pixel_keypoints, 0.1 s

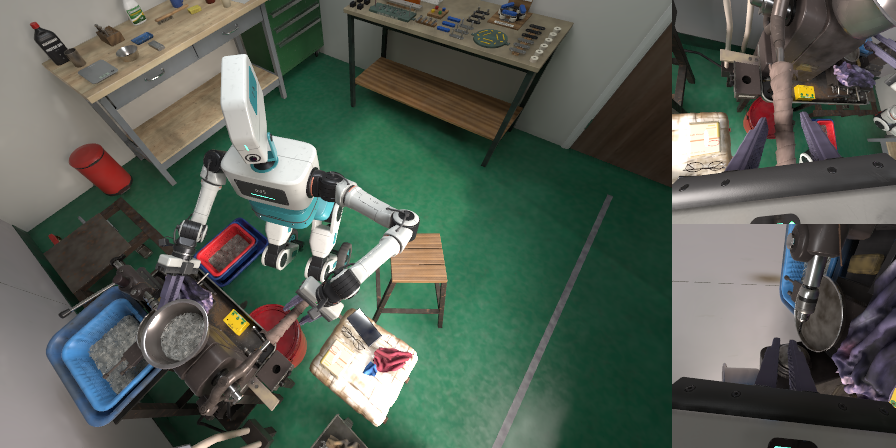R -548 268 961, -27 96 -9, 33 18 93, 14. L -126 278 927, -58 49 66, -72 -68 -13, 55. Base. Camera 1175, -7 -52 -85

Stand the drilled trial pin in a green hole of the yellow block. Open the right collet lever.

R347579515330633516339631516 L475618515447622516464646514 B500500500
